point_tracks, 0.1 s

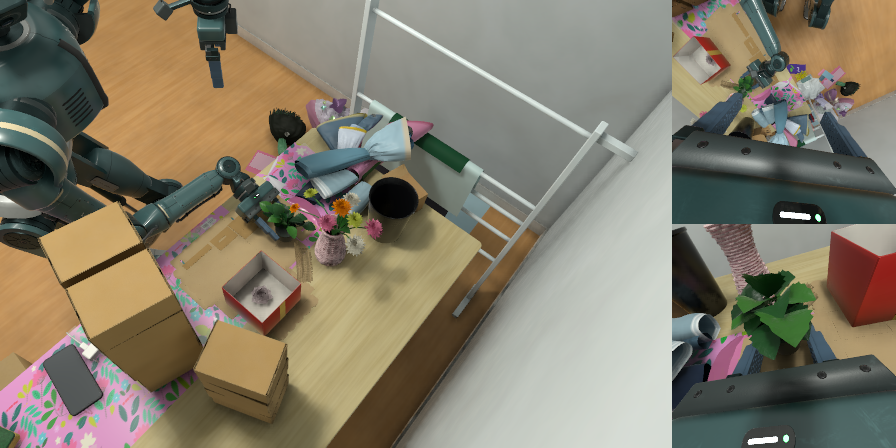R -138 12 1325, 69 72 5, -63 64 -44, 54. L -239 -332 1031, -8 51 86, -9 -86 50, 110. Camera 1197, 8 -51 -86
0: (250.0, 194.3, 1.319)
1: (291.6, 218.5, 1.341)
2: (272.4, 236.6, 1.309)
10: (209.8, 8.3, 0.928)
11: (218.4, 38.2, 1.063)
12: (216.9, 82.7, 0.998)

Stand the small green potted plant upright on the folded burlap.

0: (249.1, 200.8, 1.295)
1: (288.1, 230.1, 1.309)
2: (267.4, 245.6, 1.281)
10: (209.8, 8.3, 0.928)
11: (218.4, 38.2, 1.064)
12: (216.9, 82.8, 0.998)
